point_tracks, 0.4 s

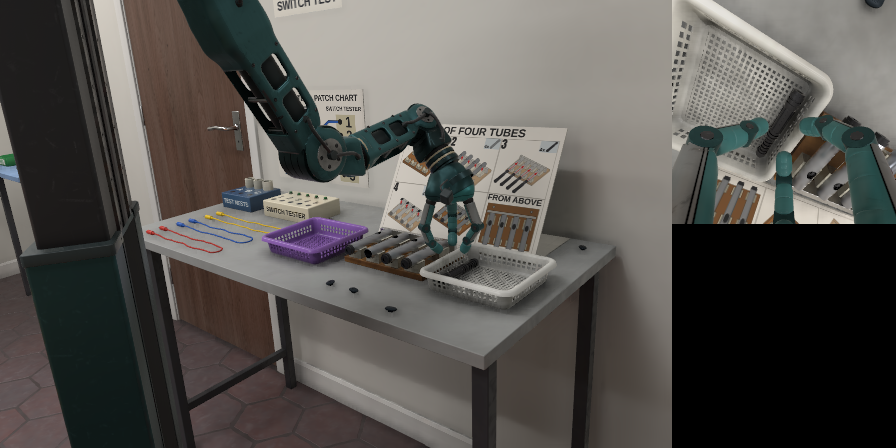R 228 39 1101, 9 95 29, -71 -14 69, 39, tips 0 -28 152, 24 14 152, -24 14 152. Base. Camera 458, -8 -95 -29
0: (448.6, 183.3, 1.066)
1: (463.6, 245.1, 1.080)
2: (438.1, 240.2, 1.121)
3: (0.000, -0.028, 0.152)
4: (0.024, 0.014, 0.152)
5: (-0.024, 0.014, 0.152)
base: (0.000, 0.000, 0.000)

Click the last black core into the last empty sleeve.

0: (458.4, 191.6, 1.059)
1: (465.2, 253.6, 1.086)
2: (439.8, 244.4, 1.123)
